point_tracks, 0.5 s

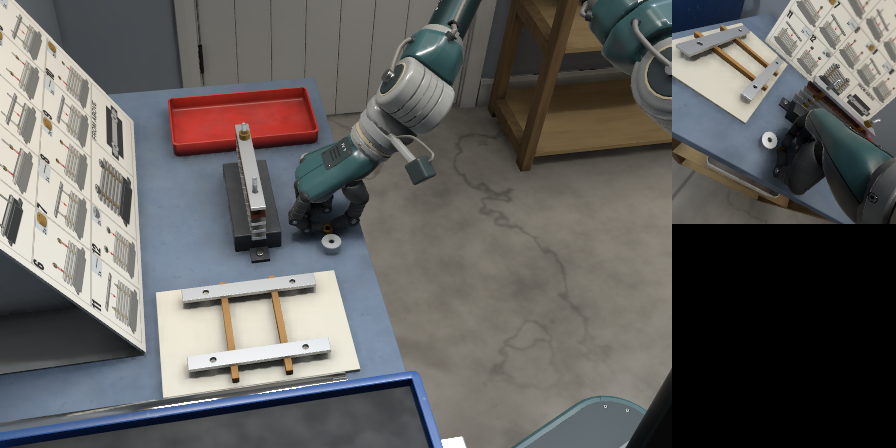R -14 8 1084, -4 70 71, -98 12 -18, 2, tips 18 34 106, 18 57 108, 6 45 66, -10 42 59, -21 41 53. Camera 782, 5 -70 -72
0: (327.9, 160.6, 0.998)
1: (332.7, 228.3, 1.086)
2: (316.2, 230.4, 1.082)
3: (0.018, 0.034, 0.106)
4: (0.018, 0.057, 0.108)
5: (0.006, 0.045, 0.066)
6: (-0.010, 0.042, 0.059)
7: (-0.021, 0.041, 0.053)

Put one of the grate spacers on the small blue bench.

0: (327.9, 161.6, 1.000)
1: (335.6, 228.6, 1.088)
2: (313.6, 231.4, 1.083)
3: (0.018, 0.026, 0.108)
4: (0.017, 0.064, 0.108)
5: (0.006, 0.044, 0.067)
6: (-0.010, 0.042, 0.060)
7: (-0.021, 0.040, 0.054)
